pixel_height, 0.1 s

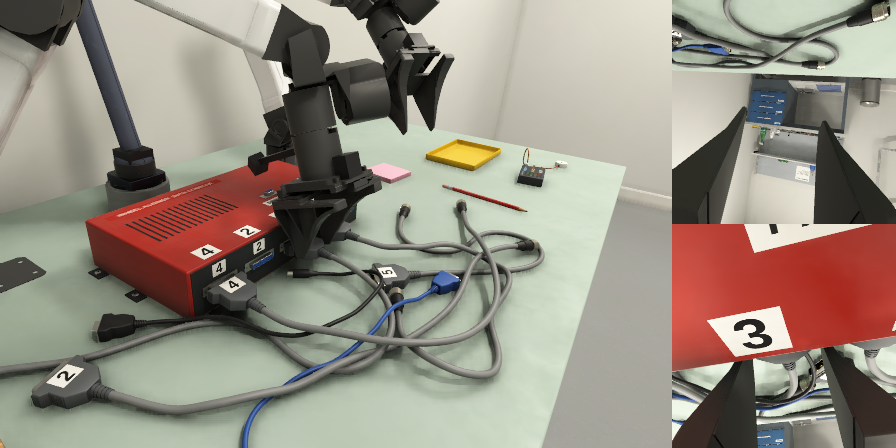R -17 292 527, 25 94 -21, 58 2 81, 52. L 145 181 750, 41 63 -66, 86 -2 51, 57. Camera 334, 2 44 90, 100 -5 0

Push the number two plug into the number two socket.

R311242042500500501503 L415125154500500500499
